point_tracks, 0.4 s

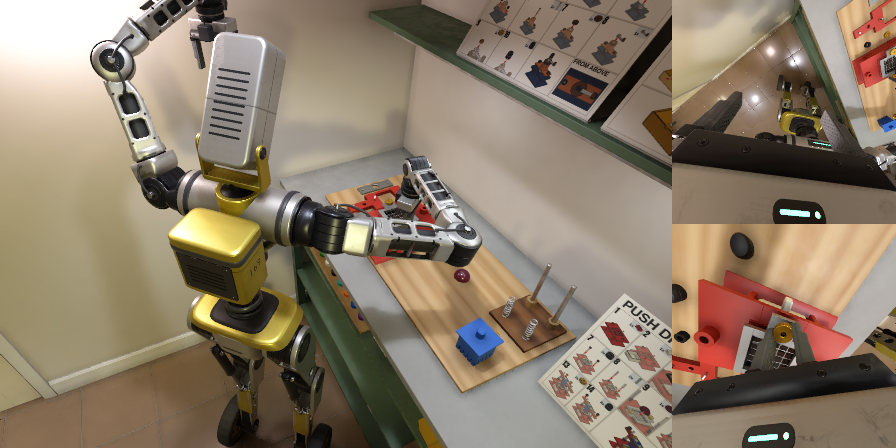R 223 -2 1298, 0 74 67, -51 57 -64, 23. L -307 -419 1105, 0 75 66, 93 24 -27, 110. Base. Camera 987, 0 -75 -66
0: (411.2, 191.9, 1.218)
1: (409.2, 218.5, 1.312)
2: (403.6, 226.4, 1.285)
10: (210.8, 17.2, 1.026)
11: (241.0, 69.1, 1.088)
12: (199.0, 62.5, 1.123)
base: (0.000, 0.000, 0.000)

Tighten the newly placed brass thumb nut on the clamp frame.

0: (411.6, 192.0, 1.218)
1: (410.7, 217.6, 1.316)
2: (402.8, 228.0, 1.279)
10: (210.8, 17.2, 1.026)
11: (240.9, 69.1, 1.088)
12: (198.9, 62.5, 1.122)
base: (0.000, 0.000, -0.001)
